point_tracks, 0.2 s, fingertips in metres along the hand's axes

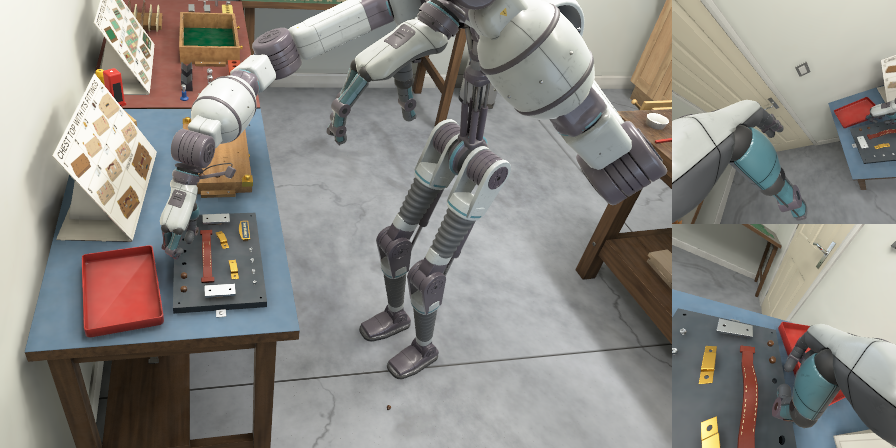R -382 60 1502, -9 76 65, -32 59 -74, 13, tips 24 34 133, 26 82 135, 8 55 93. L 62 -170 978, -10 76 64, 86 -26 44, 119, tips 21 14 152, 30 -130 154, 6 -130 154. Base. Camera 1906, 10 -76 -64
0: (178.6, 210.1, 1.425)
1: (185.7, 243.1, 1.515)
2: (178.8, 251.4, 1.490)
3 thumb: (0.024, 0.034, 0.133)
4 index: (0.026, 0.082, 0.135)
5 middle: (0.008, 0.055, 0.093)
10: (384.3, 49.0, 0.902)
11: (407.5, 111.1, 1.009)
12: (336.7, 127.1, 0.948)
13 thumb: (0.021, 0.014, 0.152)
14 index: (0.030, -0.130, 0.154)
15 middle: (0.006, -0.130, 0.154)
base: (0.000, 0.000, 0.000)

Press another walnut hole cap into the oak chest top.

0: (177.2, 222.2, 1.404)
1: (183.9, 255.5, 1.492)
2: (177.0, 263.8, 1.468)
4 index: (0.026, 0.081, 0.135)
10: (384.5, 49.3, 0.902)
11: (407.6, 111.3, 1.010)
12: (336.9, 127.3, 0.948)
